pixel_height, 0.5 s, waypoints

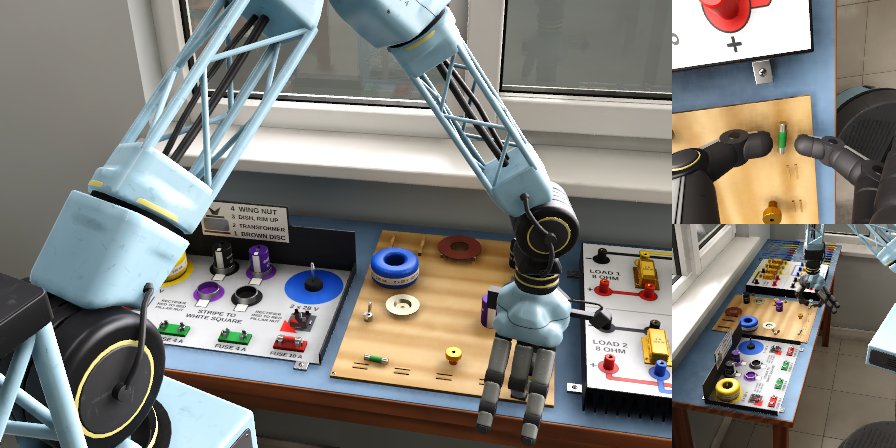R 247 829 892, 0 100 -1, -41 -1 -91, 21, tips 0 -24 158, 30 123 159, 0 21 160, -30 125 157. Base. Camera 841, -2 52 85, 100 4 0

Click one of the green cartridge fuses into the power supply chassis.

R524384001500500500496t500503499i500502498m500497500r500500500 B500500500
